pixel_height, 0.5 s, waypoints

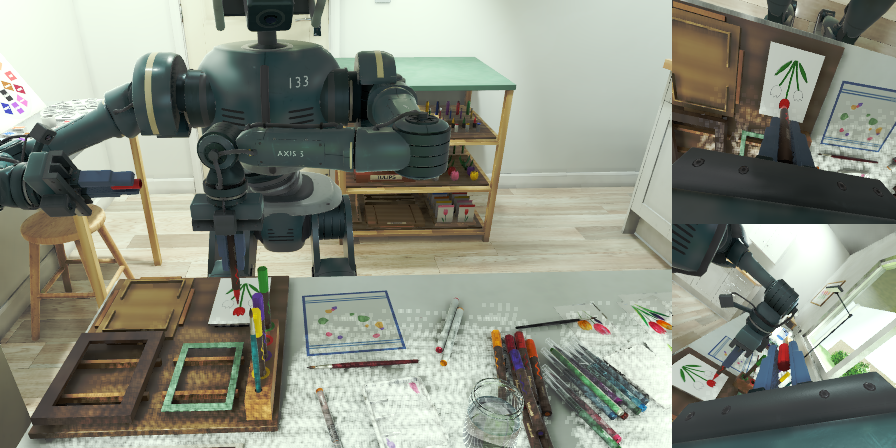R -308 304 688, 100 -2 4, 0 -82 -57, 15. L -176 472 734, -1 100 0, 100 1 5, 13. Base. Camera 601, 0 48 88, 100 0 0

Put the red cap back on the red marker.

R127182296500500500485 L243228200517481562487 B500500500
